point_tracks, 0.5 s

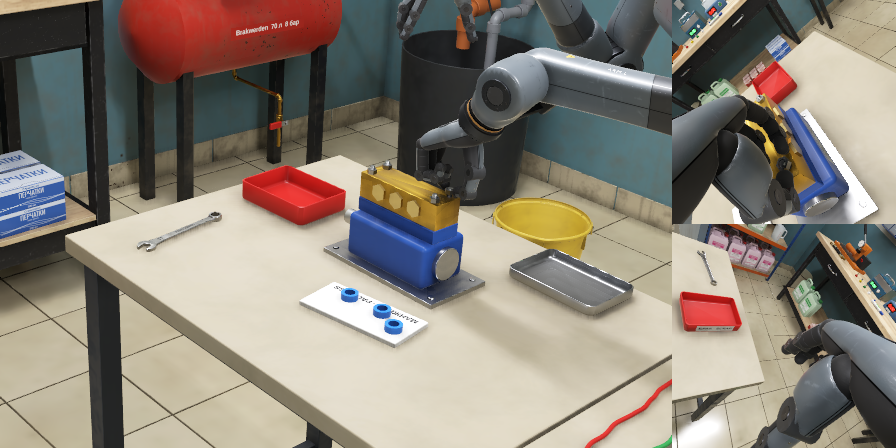R 179 -334 1959, -5 90 43, -100 -6 0, 96, tips 17 -13 122, 29 106 123, 6 107 125, -18 107 121. L 163 -43 1621, -4 91 42, 66 34 -67, 7, tips 17 -29 107, 25 -63 109, 6 -44 74, -13 -40 66. Base. Camera 787, 5 -90 -43
0: (443.7, -36.9, 1.908)
1: (470.2, 33.8, 1.959)
2: (404.0, 29.8, 1.960)
3: (0.017, -0.013, 0.122)
4: (0.029, 0.106, 0.123)
5: (0.006, 0.107, 0.125)
6: (-0.018, 0.107, 0.121)
10: (454.7, 114.8, 1.570)
11: (454.4, 196.4, 1.611)
12: (440.5, 190.3, 1.630)
13: (0.017, -0.029, 0.107)
14: (0.025, -0.063, 0.109)
15: (0.006, -0.044, 0.074)
16: (-0.013, -0.040, 0.066)
base: (0.000, 0.000, 0.000)

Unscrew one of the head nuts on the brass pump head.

0: (443.6, -36.9, 1.908)
1: (470.2, 33.8, 1.959)
2: (404.0, 29.8, 1.960)
10: (454.5, 113.4, 1.571)
11: (447.4, 194.4, 1.613)
12: (446.3, 188.8, 1.631)
13: (0.018, -0.037, 0.105)
14: (0.025, -0.054, 0.105)
15: (0.006, -0.044, 0.073)
16: (-0.013, -0.040, 0.065)
